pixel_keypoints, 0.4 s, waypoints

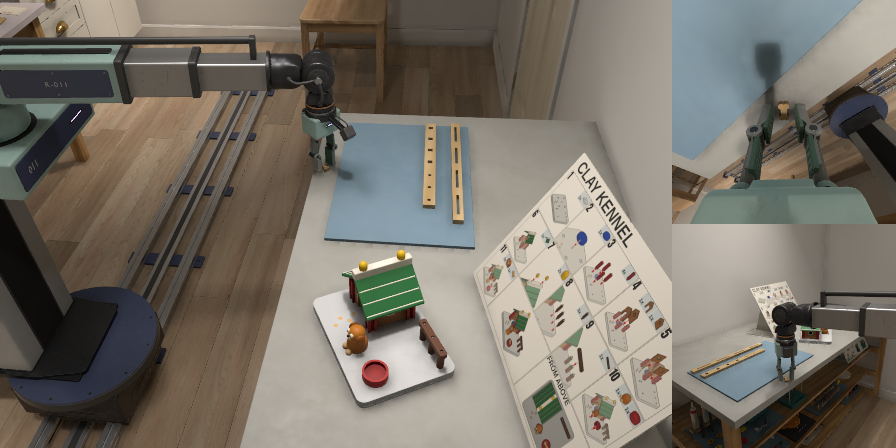R -28 -144 1389, 4 75 66, -74 46 -49, 28. Camera 826, -4 -75 -66

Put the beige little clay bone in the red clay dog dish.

R484339500491403497482410503
